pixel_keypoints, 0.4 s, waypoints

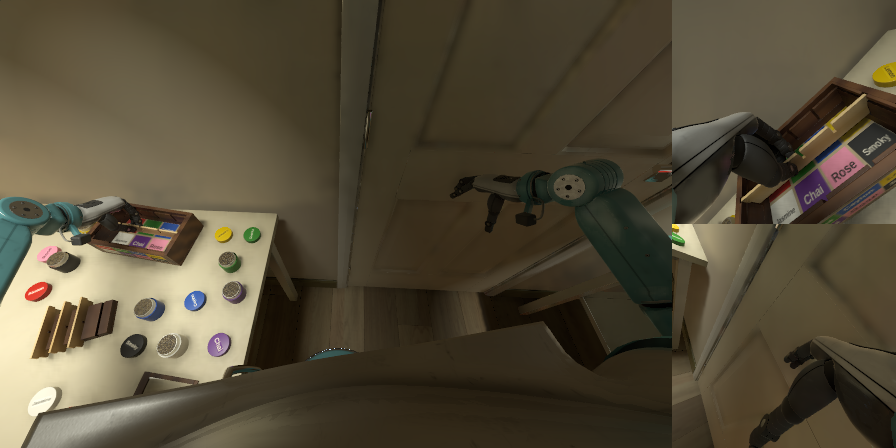R 339 -35 594, 0 54 84, -44 -76 49, 96, tips 15 -12 123, 21 106 124, 4 106 125. L -560 5 659, 1 50 86, -16 85 -50, 0, tips 15 -38 124, 24 -52 125, 6 -53 125. Base. Head -9 57. Camera 621, 0 -54 -84

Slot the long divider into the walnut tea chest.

R661427499651504500618454500 L265467511298509510302500510t501488495i499506498m500505497 B499500500
